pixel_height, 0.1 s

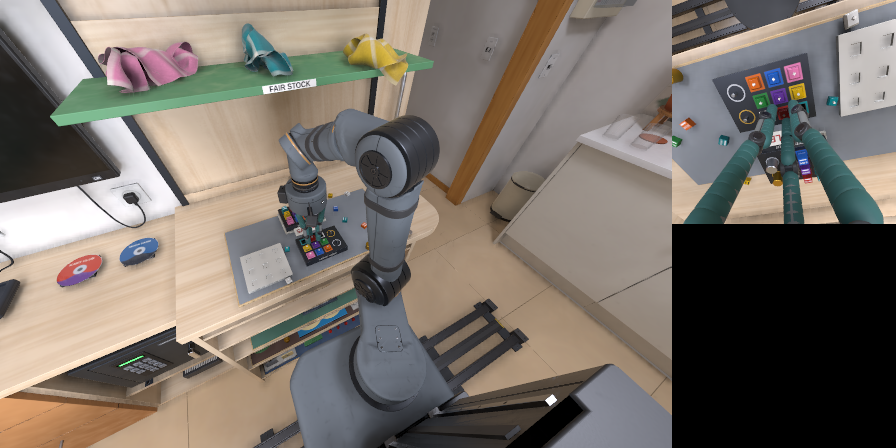R -74 536 436, 0 100 0, -58 0 -81, 22. Base. Head -24 48. Camera 582, 0 74 67, 100 0 0

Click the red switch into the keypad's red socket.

R311235047500500500511 B500500500
